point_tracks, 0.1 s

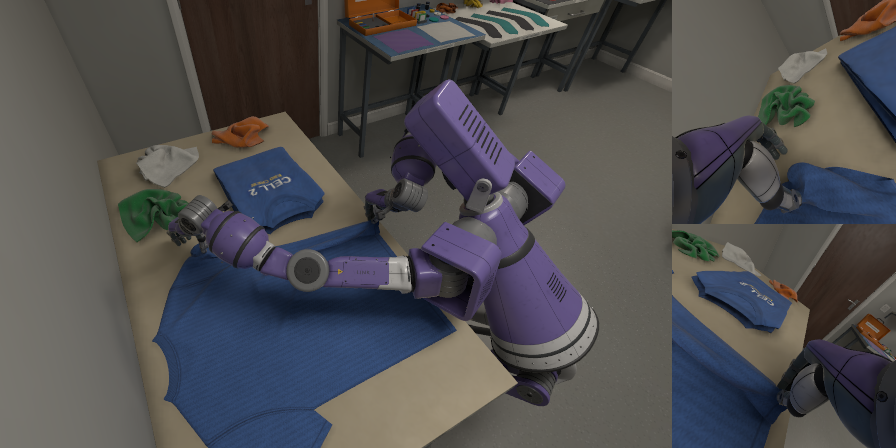R 112 -12 1160, -4 64 76, -48 -68 55, 0, tips 14 45 121, 19 59 125, 5 58 124, -12 54 122. L -400 54 1091, -2 68 73, 81 45 -39, 56, tips 15 -11 124, 21 -83 126, 4 -83 125, -13 -83 121. Base. Camera 1697, 2 -69 -73
0: (377.2, 190.9, 1.069)
1: (373.8, 221.4, 1.155)
2: (370.3, 216.9, 1.166)
3: (0.014, 0.045, 0.121)
4: (0.019, 0.059, 0.125)
5: (0.005, 0.058, 0.124)
6: (-0.012, 0.054, 0.122)
10: (182.4, 212.6, 1.003)
11: (202.9, 248.6, 1.076)
12: (185.0, 236.0, 1.106)
13: (0.015, -0.011, 0.124)
14: (0.021, -0.083, 0.126)
15: (0.004, -0.083, 0.125)
16: (-0.013, -0.083, 0.121)
base: (0.000, 0.000, 0.000)

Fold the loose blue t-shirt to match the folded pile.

0: (377.2, 190.9, 1.069)
1: (373.9, 221.4, 1.155)
2: (370.3, 216.9, 1.166)
3: (0.020, 0.072, 0.106)
4: (0.020, 0.038, 0.116)
5: (0.005, 0.049, 0.120)
6: (-0.012, 0.055, 0.122)
10: (181.9, 213.2, 1.004)
11: (202.6, 249.1, 1.077)
12: (184.1, 236.6, 1.106)
13: (0.015, -0.010, 0.124)
16: (-0.013, -0.084, 0.121)
